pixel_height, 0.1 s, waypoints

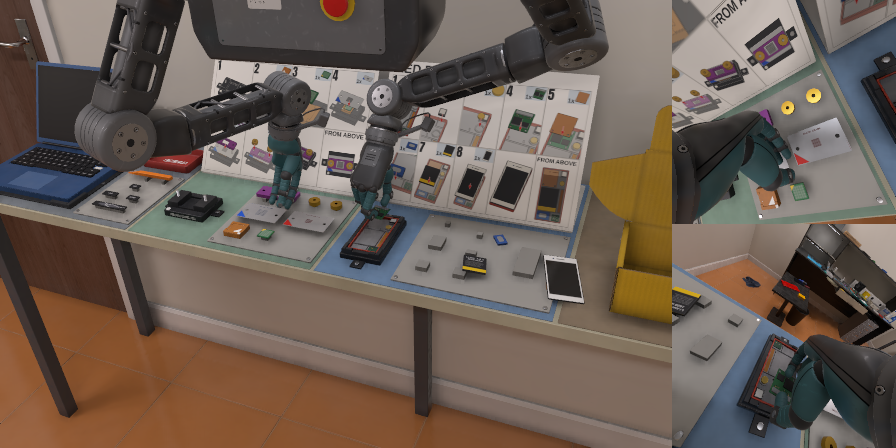R 33 705 1144, 4 100 7, -53 8 -85, 15, tips 18 26 107, 17 66 108, 6 45 63, -10 42 56. L -158 688 1184, -25 77 -59, -6 -62 -79, 15, tips 15 -32 124, 21 -62 126, 4 -62 125, -12 -63 122. Camera 743, -4 54 84, 100 7 0

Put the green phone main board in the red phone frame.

R375213033500490499485t500505498i501494497m500500500r500499501 L283200054499499500501t500501500i500500499m500500500r500500500
